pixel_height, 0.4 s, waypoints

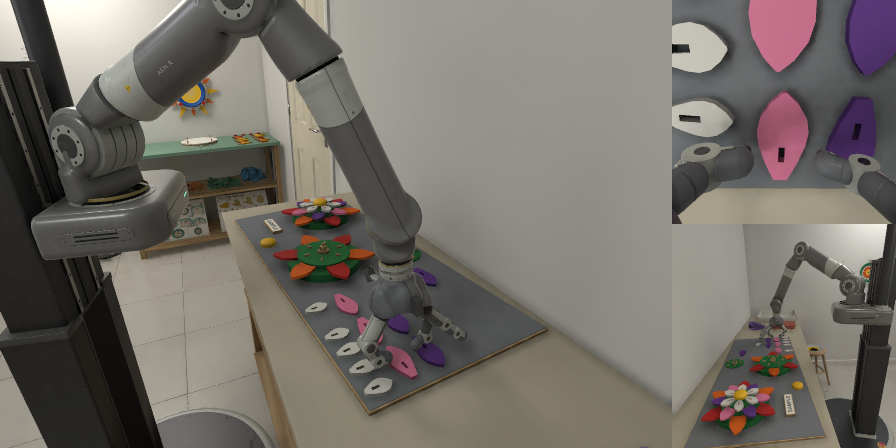R 111 527 579, 8 99 -6, 89 -5 45, 45, tips 0 -36 158, 30 123 158, 0 33 161, -30 122 159. Base. Camera 563, -1 39 92, 100 3 0

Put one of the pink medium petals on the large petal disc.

R401359021t500500500i500502499m500500500r500504496 B500500500
